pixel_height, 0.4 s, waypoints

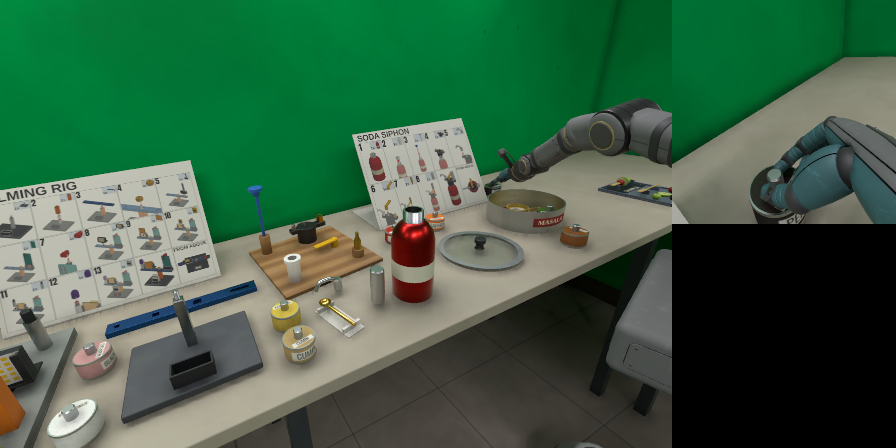R 525 367 1097, -50 63 59, 77 0 64, 5, tips 13 27 105, 13 53 105, 5 36 63. Base. Camera 415, -3 40 92, 100 8 0

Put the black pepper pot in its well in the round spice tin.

R494178061500500500495t501509497i501492497m500500498
